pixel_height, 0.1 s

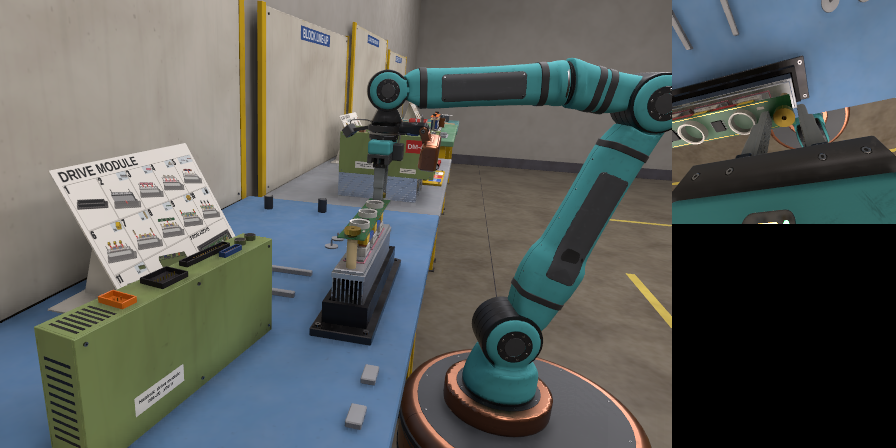R 109 243 1081, 0 100 0, 26 0 97, 37. Camera 433, 1 28 96, 100 -4 0

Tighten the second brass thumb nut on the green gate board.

R379192190500500500500
